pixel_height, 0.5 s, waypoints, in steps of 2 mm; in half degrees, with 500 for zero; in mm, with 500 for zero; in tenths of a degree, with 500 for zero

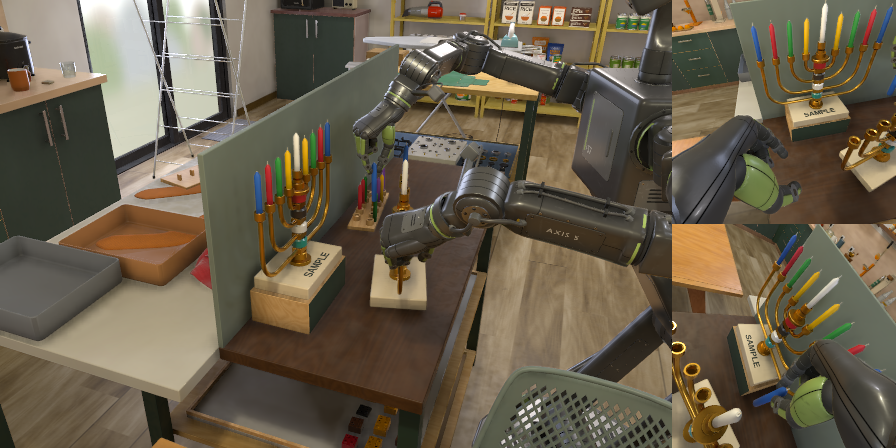R 81 438 1145, -1 100 -1, -92 -1 -40, 1, tips 15 35 124, 16 56 125, 7 45 62, -10 43 56, -22 42 50. L 120 471 832, 12 86 49, 97 0 -23, 20, tips 15 -23 124, 15 -71 126, 7 -43 74, -10 -40 66, -22 -39 60. Base. Camera 1542, 0 45 89, 100 0 0

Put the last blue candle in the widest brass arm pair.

R397174570499468500499t501511497i501489496m500500500r500500500l501499501 L407253536500500500499t500500500i500500499m500500500r500500500l500500500
